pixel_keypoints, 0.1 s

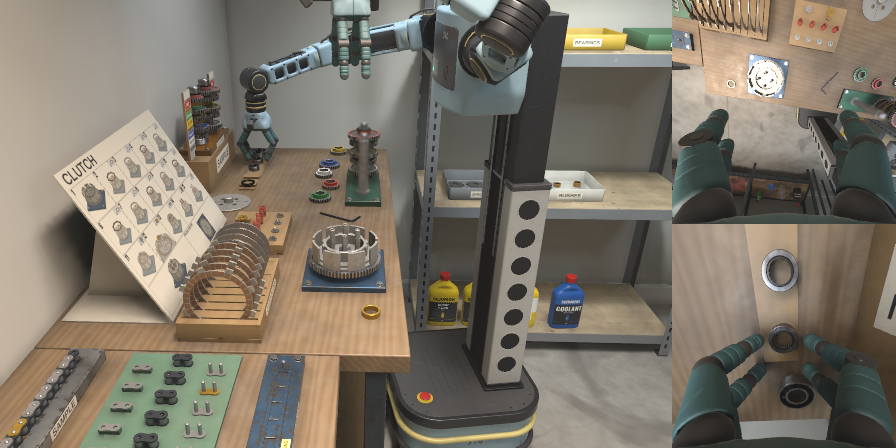R -232 -210 1735, 0 91 42, -100 -3 8, 40, tips 19 -28 131, 19 28 131, -19 28 131, -19 -28 131. L 25 -286 1035, 1 91 42, -11 -42 90, 112, tips 19 66 131, 19 -66 131, -19 -66 131, -19 66 131. Base. Camera 561, 0 -91 -42

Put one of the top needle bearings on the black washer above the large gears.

R420340501429398502416398501t500510500i500490500m500490500r500505500 L513156500 B500500500
